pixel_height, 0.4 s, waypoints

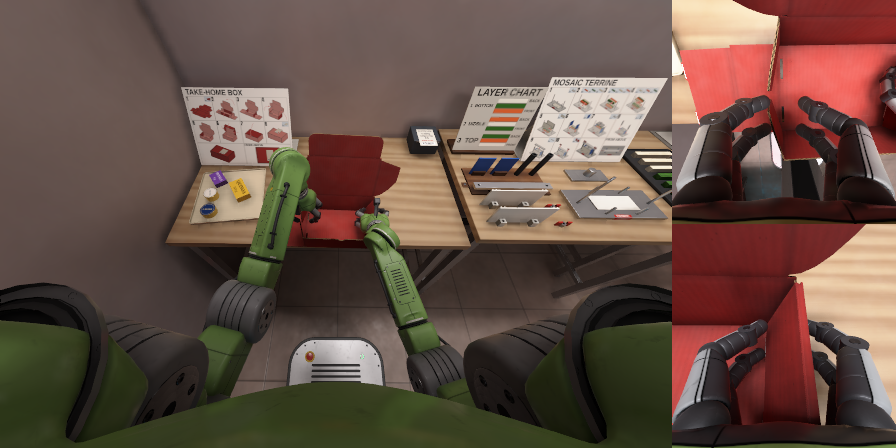R 129 682 477, 3 62 78, 100 -3 -2, 34, tips 19 -25 147, 18 24 147, -18 25 146, -18 -32 146. L -102 604 422, 1 98 17, 100 0 -6, 30, tips 18 23 147, 18 -23 146, -18 -23 146, -18 23 147. Base. Head 0 57. Camera 715, 0 84 54, 100 0 0

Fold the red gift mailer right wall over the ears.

R370215029489501501499t500501500i500500500m500500500r500501501 L304214110500500500499t500499499i500500500m500500500r500501499 B500500500
